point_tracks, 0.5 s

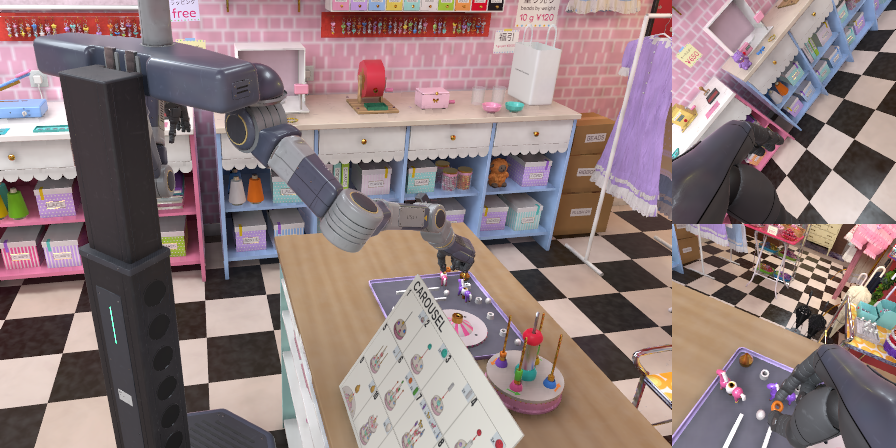R 291 110 1504, -10 69 71, 98 -7 21, 4, tips 15 32 124, 17 58 126, 6 43 71, -10 40 63, -21 40 57. L -484 -279 1817, -3 90 44, -16 43 -89, 96, tips 15 12 123, 21 -106 124, 4 -106 125, -13 -107 122, -28 -104 102. Base. Camera 858, 3 -90 -44
0: (460.7, 234.2, 1.418)
1: (444.3, 266.4, 1.501)
2: (452.9, 265.6, 1.506)
3: (0.015, 0.032, 0.124)
4: (0.017, 0.058, 0.126)
5: (0.006, 0.043, 0.071)
6: (-0.010, 0.040, 0.063)
7: (-0.021, 0.040, 0.057)
10: (174.7, 94.3, 1.764)
11: (170.7, 138.5, 1.765)
12: (185.6, 127.5, 1.868)
13: (0.015, 0.012, 0.123)
14: (0.021, -0.106, 0.124)
15: (0.004, -0.106, 0.125)
16: (-0.013, -0.107, 0.122)
17: (-0.028, -0.104, 0.102)
base: (0.000, 0.000, 0.000)

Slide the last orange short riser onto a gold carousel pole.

0: (493.0, 208.4, 1.325)
1: (474.1, 244.0, 1.409)
2: (481.8, 243.3, 1.413)
3: (0.015, 0.036, 0.123)
4: (0.017, 0.055, 0.125)
10: (174.9, 94.3, 1.764)
11: (170.8, 138.5, 1.765)
12: (185.7, 127.5, 1.868)
